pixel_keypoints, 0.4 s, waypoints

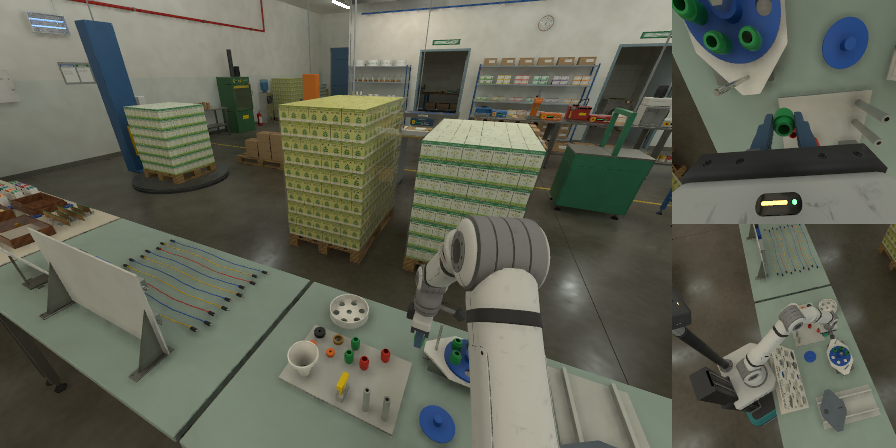R 245 338 837, -1 88 48, -44 43 -79, 29. Base. Camera 838, 0 -88 -48

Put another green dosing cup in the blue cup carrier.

R636637445626678436625687462 B500500500
